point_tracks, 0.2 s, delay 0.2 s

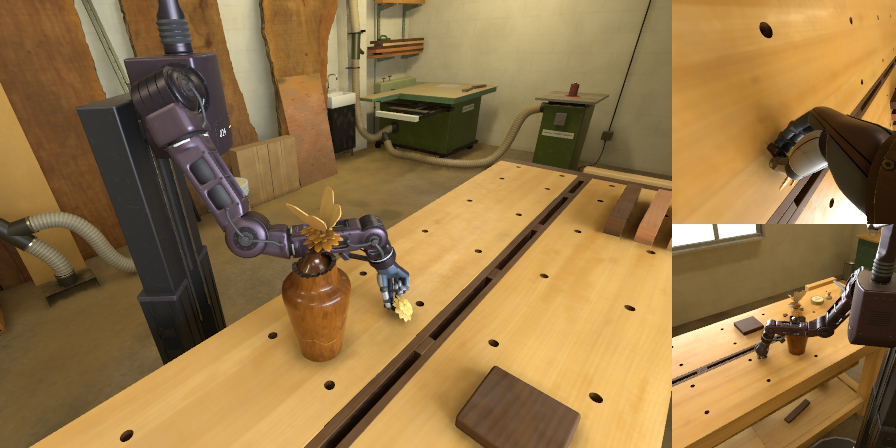R 133 193 861, 8 100 -3, 54 -2 84, 12, tips 13 26 104, 20 50 105, 5 52 105, -8 33 52, -17 33 47. Camera 607, -4 -88 -47
0: (385.6, 253.1, 0.864)
1: (387.1, 303.9, 0.847)
2: (392.5, 301.2, 0.874)
3: (0.013, 0.026, 0.104)
4: (0.020, 0.050, 0.105)
5: (0.005, 0.052, 0.105)
6: (-0.008, 0.033, 0.052)
7: (-0.017, 0.033, 0.047)

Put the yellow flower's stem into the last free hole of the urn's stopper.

0: (384.0, 240.7, 0.869)
1: (386.5, 290.6, 0.856)
2: (389.9, 289.2, 0.873)
3: (0.014, 0.044, 0.098)
4: (0.018, 0.041, 0.102)
5: (0.005, 0.043, 0.101)
6: (-0.008, 0.033, 0.050)
7: (-0.018, 0.033, 0.044)
